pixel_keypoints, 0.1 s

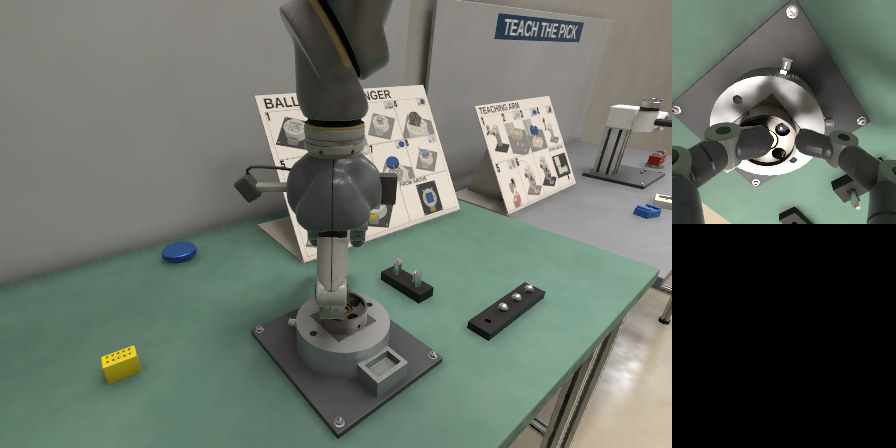R -3 85 448, -1 90 43, 3 -43 90, 17, tips 0 -21 158, 30 123 158, 0 19 161, -30 123 158. Base. Camera 337, 1 -91 -43

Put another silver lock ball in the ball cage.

R498464500496618495498587504t500500499i500502498m500500500r500501499 B500500500
